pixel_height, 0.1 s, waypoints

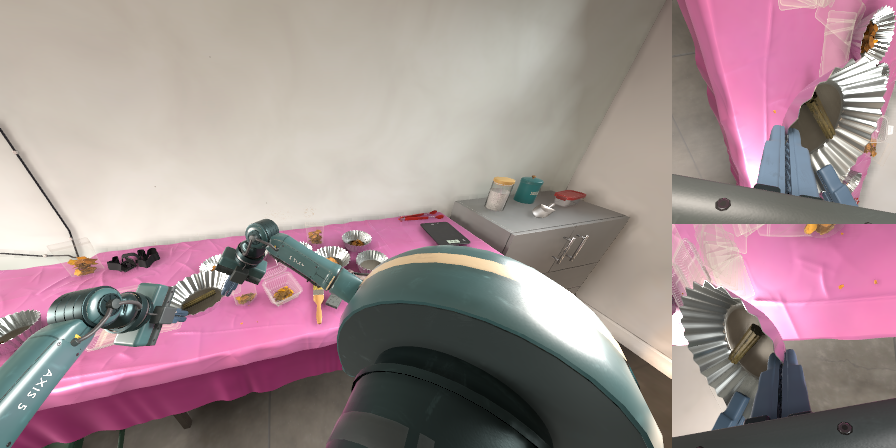R -294 454 440, -57 82 -8, 81 57 13, 1. L -371 452 357, 5 81 58, 8 -58 81, 2. Camera 635, 0 49 87, 100 0 0

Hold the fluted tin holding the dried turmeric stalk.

R226289181500500500513 L179315183501499499498
